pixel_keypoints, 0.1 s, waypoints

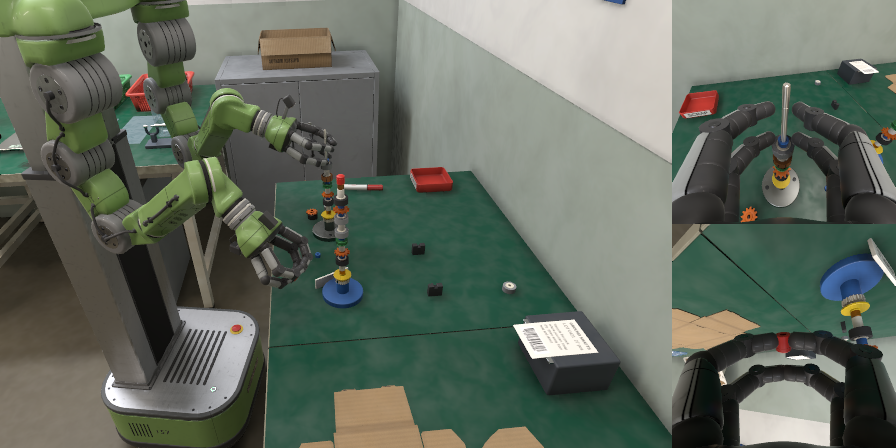R -66 98 861, 70 71 12, 40 -51 76, 7, tips 18 -12 130, 18 12 130, -18 5 129, -18 -5 130. L -22 -172 1074, 92 39 6, -18 54 -82, 16, tips 18 15 147, 18 -17 146, -18 -17 146, -18 17 147. Base. Camera 678, -2 -84 -55

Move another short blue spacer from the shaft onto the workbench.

R420508500462580503467570496t500516489i496475481m500476481r500524481 L444362500489396503490388497t500498500i500503500m500503500r500497500 B500501500
